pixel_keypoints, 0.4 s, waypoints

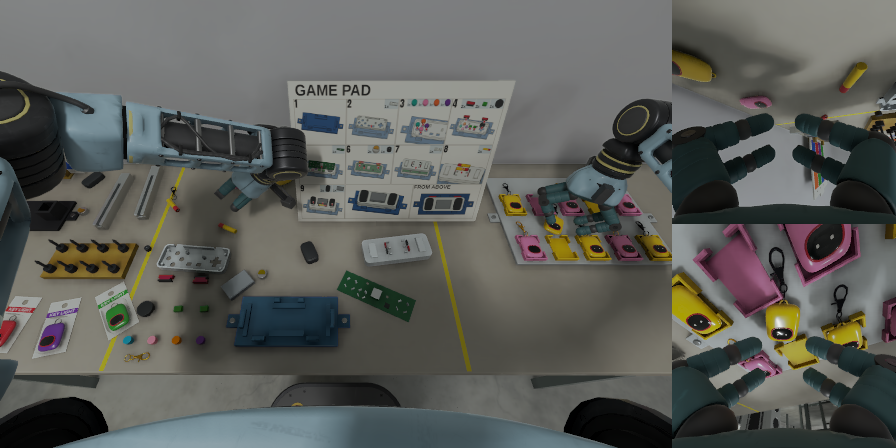R 467 4 600, -13 73 67, 88 39 -27, 38, tips 18 -27 111, 19 27 111, -19 27 111, -19 -27 111. L -211 -82 629, -60 12 79, -49 72 -49, 17, tips 19 17 109, 19 -17 109, -19 -16 110, -19 16 109. Base. Head 0 56. Camera 1318, 0 -56 -83

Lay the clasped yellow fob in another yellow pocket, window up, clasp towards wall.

R752446544699504540724520542t500500500i500501500m500500500r500500500 L425421500398450503407435497t500500500i500500500m500500500r500500500 B500500500 E500500
